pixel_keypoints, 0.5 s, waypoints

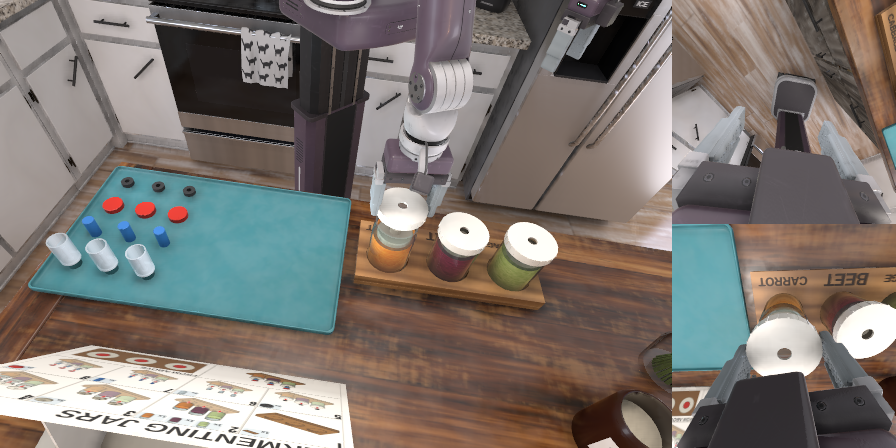R 114 -31 652, -8 65 75, 100 2 8, 86. L 466 -341 782, -8 64 76, -77 45 -45, 94. Base. Camera 641, 8 -64 -76

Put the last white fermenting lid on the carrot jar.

R579398519536478517590481516 L760155500710261500738240500 B500500500
